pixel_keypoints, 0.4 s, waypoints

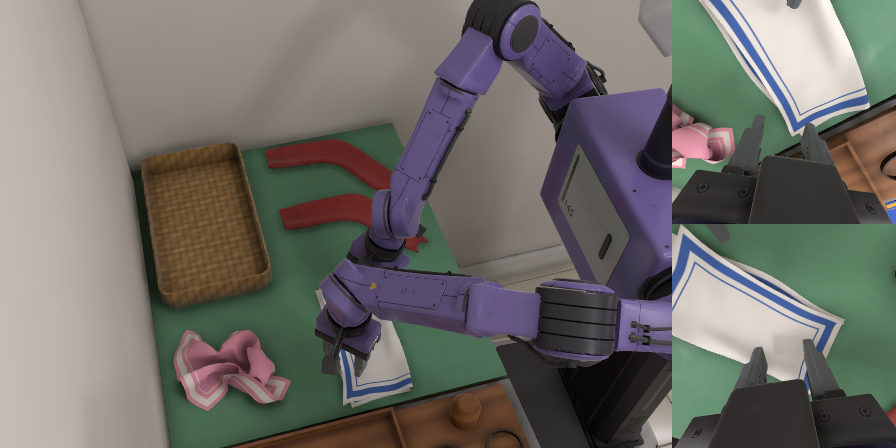R 50 129 1361, -23 70 67, -78 -55 31, 45. L 17 228 1262, -2 63 78, 87 39 -29, 46. Base. Camera 1976, 1 -62 -78

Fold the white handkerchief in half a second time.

R558547498546632494524593500 L505636503518710500489675506 B500500500
